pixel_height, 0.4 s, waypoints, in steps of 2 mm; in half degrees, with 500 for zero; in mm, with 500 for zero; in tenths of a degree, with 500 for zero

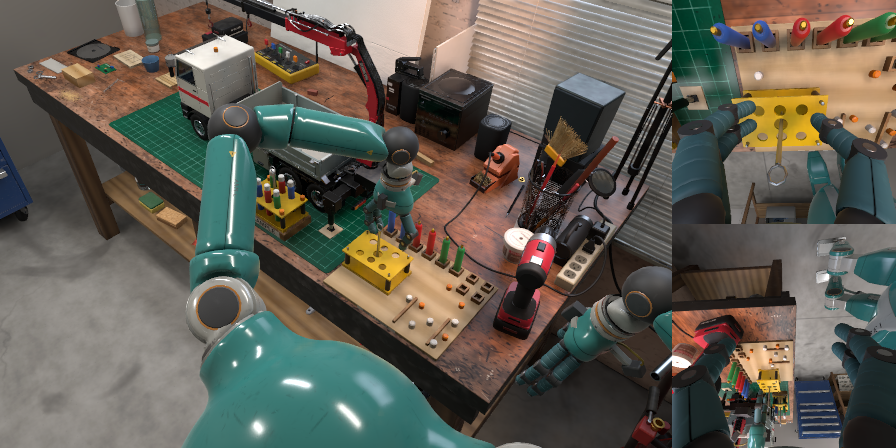R 340 746 478, -25 94 22, -67 0 -74, 110, tips 0 -64 146, 12 63 147, -12 63 147. L 117 813 826, 0 100 2, 68 2 -74, 60, tips 0 39 146, 12 -39 147, -12 -39 147. Base. Camera 1735, 0 69 73, 100 0 0

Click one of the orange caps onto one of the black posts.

R547356495500500500501t500500500i500500500m500500500 L428249462498530500467t500483500i500518500m500518500 B500500500
